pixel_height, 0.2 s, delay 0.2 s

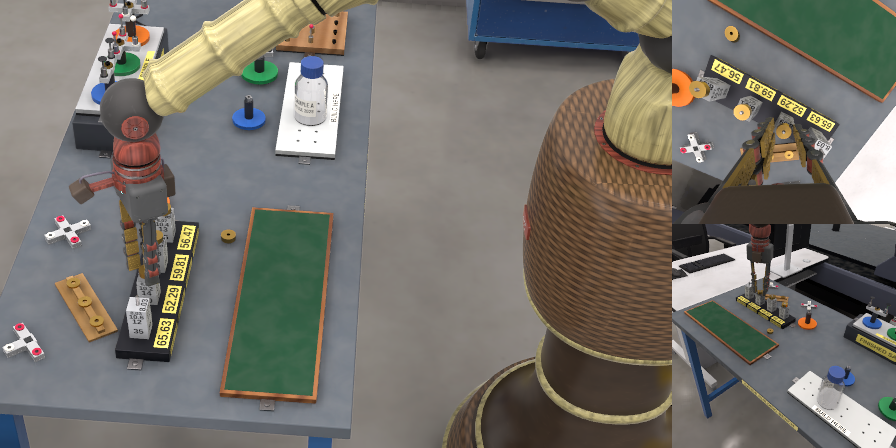R -229 1142 1186, 0 100 0, 46 0 -89, 30. Camera 1231, 3 66 75, 100 -4 0

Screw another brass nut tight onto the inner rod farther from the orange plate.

R146263089500388500500
